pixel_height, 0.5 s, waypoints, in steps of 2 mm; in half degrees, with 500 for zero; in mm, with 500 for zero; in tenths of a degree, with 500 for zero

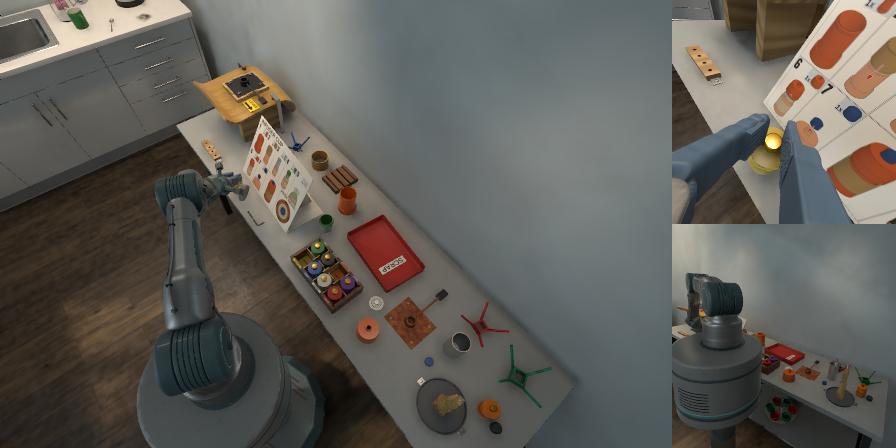R -404 1157 948, 19 61 77, 97 0 -24, 19. Base. Camera 2090, 2 85 53, 100 -2 0

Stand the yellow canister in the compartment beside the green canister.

R258194502500534501481 B500500500
